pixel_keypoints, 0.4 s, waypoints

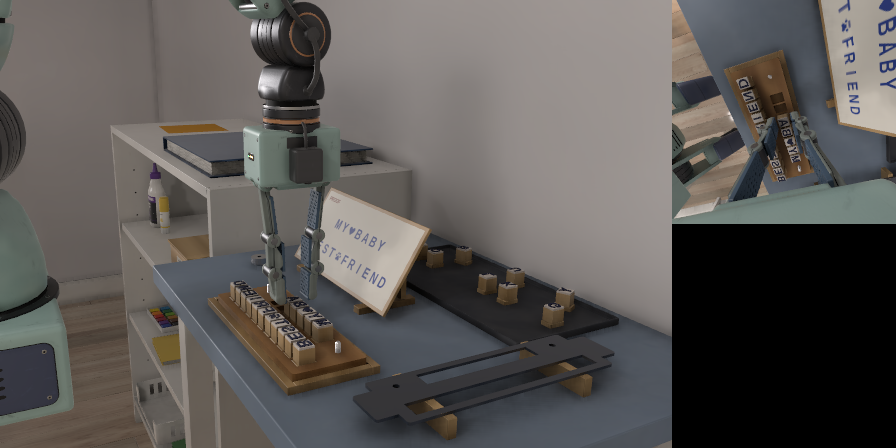R -50 68 801, -1 96 26, 90 -11 42, 25. Base. Camera 333, 0 -96 -26

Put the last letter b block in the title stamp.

R487341516468493521504491508 B500500500
